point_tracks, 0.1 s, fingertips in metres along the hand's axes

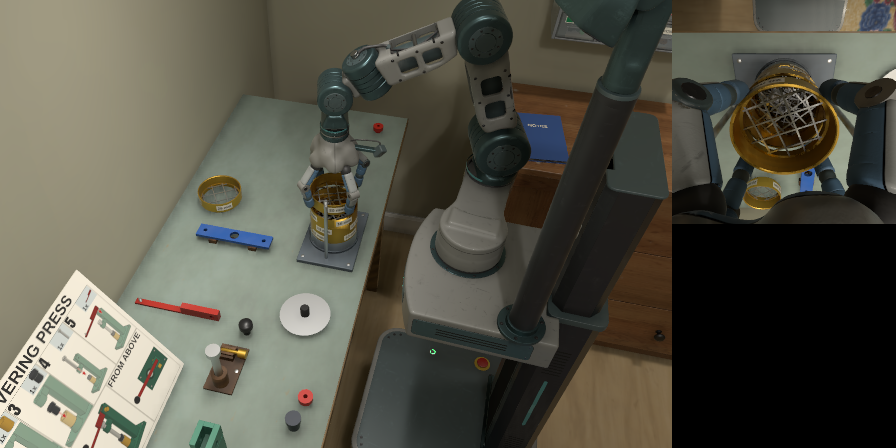R -4 -75 1332, -1 69 73, -85 38 -36, 104, tips 0 -61 157, 61 0 157, 0 62 158, -61 0 157. Base. Camera 1878, 0 -69 -73
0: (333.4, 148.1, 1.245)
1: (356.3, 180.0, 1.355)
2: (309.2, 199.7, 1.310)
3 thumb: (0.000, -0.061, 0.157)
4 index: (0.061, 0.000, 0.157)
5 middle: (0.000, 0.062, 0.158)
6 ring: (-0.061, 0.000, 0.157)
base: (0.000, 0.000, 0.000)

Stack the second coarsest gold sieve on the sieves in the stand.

0: (333.2, 152.1, 1.253)
1: (353.2, 184.7, 1.360)
2: (312.1, 201.9, 1.321)
3 thumb: (0.000, -0.049, 0.156)
4 index: (0.043, 0.000, 0.156)
5 middle: (0.000, 0.044, 0.156)
6 ring: (-0.043, 0.000, 0.156)
